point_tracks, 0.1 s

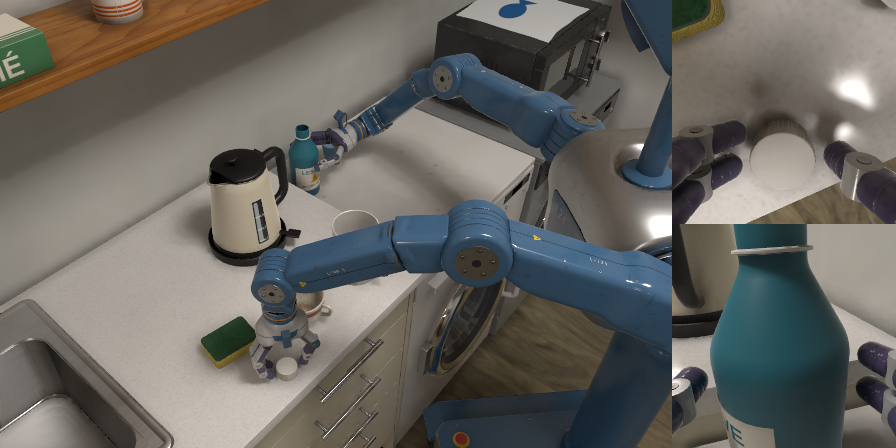R -75 -177 1563, -80 48 -35, -59 -53 61, 92, tips 0 -56 145, 12 53 147, -12 53 147. L -93 259 1107, 1 74 67, 95 -21 22, 48, tips 0 33 146, 12 -31 146, -12 -33 147. Camera 1015, -1 -74 -67
0: (342.9, 136.2, 1.605)
1: (318.5, 165.7, 1.528)
2: (294.8, 146.0, 1.597)
3: (0.000, -0.056, 0.145)
4: (0.012, 0.053, 0.147)
5: (-0.012, 0.053, 0.147)
10: (280.4, 321.4, 1.026)
11: (303.0, 357.2, 1.114)
12: (267.4, 367.0, 1.099)
13: (0.000, 0.033, 0.146)
14: (0.012, -0.031, 0.146)
15: (-0.012, -0.033, 0.147)

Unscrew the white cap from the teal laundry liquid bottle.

0: (353.1, 130.1, 1.616)
1: (332.0, 161.1, 1.532)
2: (303.1, 137.9, 1.615)
3: (0.000, -0.066, 0.145)
4: (0.012, 0.065, 0.147)
5: (-0.012, 0.066, 0.147)
10: (280.0, 309.9, 1.006)
11: (306.6, 346.4, 1.096)
12: (262.8, 358.1, 1.078)
13: (0.000, 0.041, 0.145)
14: (0.012, -0.039, 0.146)
15: (-0.012, -0.039, 0.147)
